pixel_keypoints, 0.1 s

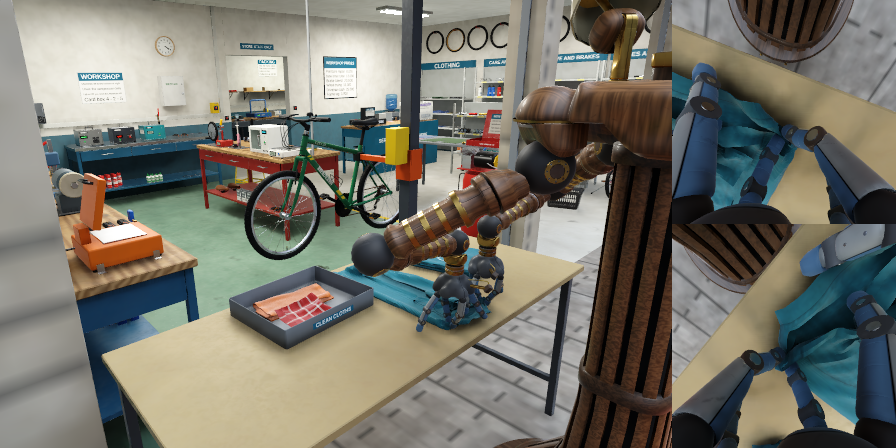R 542 278 1655, 3 95 30, -66 -21 72, 0, tips 0 -11 181, 118 0 176, 0 9 182, -118 0 176. L 387 328 1509, 3 96 29, 28 27 -92, 1, tips 0 9 180, 124 0 174, 0 -12 181, -118 0 176. Base. Camera 789, -3 -96 -29

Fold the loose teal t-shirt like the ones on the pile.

R648566500647613502644611498t500536475i497500501m500452461r502500501 L616595500614645503613643497t500468476i505500497m500546462r502500501 B500500500
